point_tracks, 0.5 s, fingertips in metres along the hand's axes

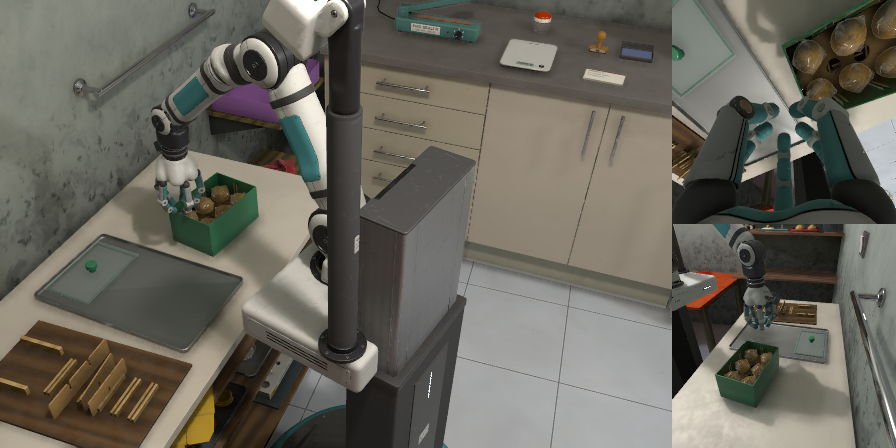R -387 -50 1758, -5 76 64, 94 25 -22, 31, tips 0 -23 147, 22 -7 147, 14 19 147, -14 19 146, -22 -7 147. Base. Camera 1223, 0 -79 -62
0: (175.2, 163.4, 1.681)
1: (170.5, 200.4, 1.764)
2: (188.7, 205.4, 1.753)
3 thumb: (0.000, -0.023, 0.147)
4 index: (0.022, -0.007, 0.147)
5 middle: (0.014, 0.019, 0.147)
6 ring: (-0.014, 0.019, 0.146)
7 little: (-0.022, -0.007, 0.147)
base: (0.000, 0.000, 0.000)

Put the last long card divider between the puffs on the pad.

0: (173.0, 165.8, 1.675)
1: (169.6, 203.7, 1.755)
2: (185.8, 207.3, 1.748)
3 thumb: (0.000, -0.021, 0.146)
4 index: (0.019, -0.006, 0.146)
5 middle: (0.012, 0.016, 0.145)
6 ring: (-0.012, 0.016, 0.145)
7 little: (-0.018, -0.006, 0.146)
